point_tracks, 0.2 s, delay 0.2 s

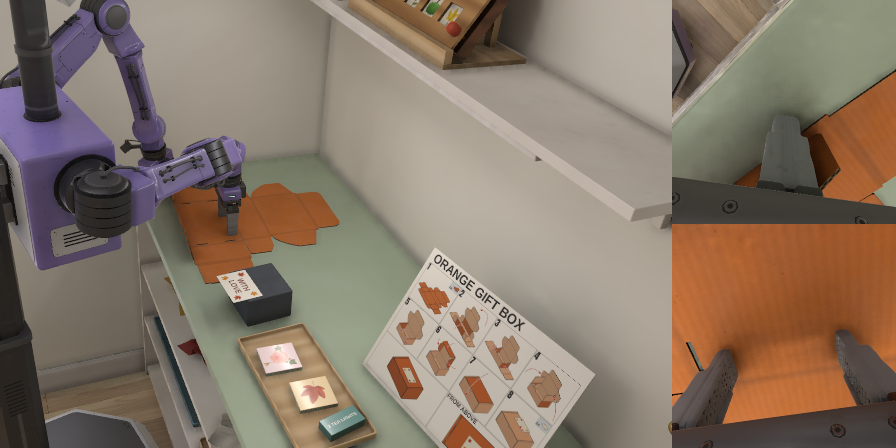R -296 -7 1967, -9 84 53, -36 -52 77, 88. L -497 -96 2053, 0 77 64, 48 -57 67, 0. Base. Camera 1874, 9 -84 -53
0: (227.1, 182.2, 1.904)
1: (231.6, 231.0, 1.926)
2: (222.1, 210.5, 2.009)
10: (153.9, 154.6, 1.976)
11: (163.1, 187.5, 2.059)
12: (158.6, 191.3, 2.046)
base: (0.000, 0.000, 0.000)

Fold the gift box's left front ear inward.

0: (226.5, 186.3, 1.909)
1: (230.8, 234.9, 1.931)
2: (221.3, 214.2, 2.015)
10: (164.8, 149.1, 1.987)
11: (173.3, 184.5, 2.062)
12: (169.7, 188.0, 2.046)
